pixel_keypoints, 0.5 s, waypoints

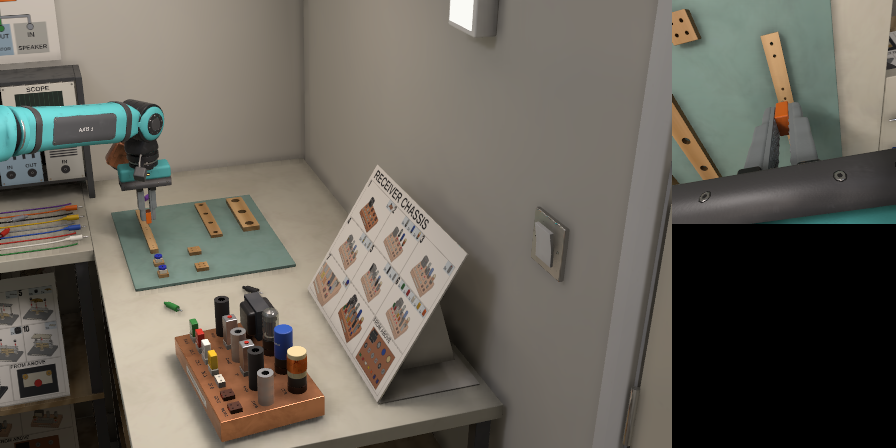R -427 -22 2110, -1 90 43, -94 14 -30, 11. Base. Camera 948, 0 -91 -42

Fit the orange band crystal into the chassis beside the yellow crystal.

R325444403334523405325524406 B500500500
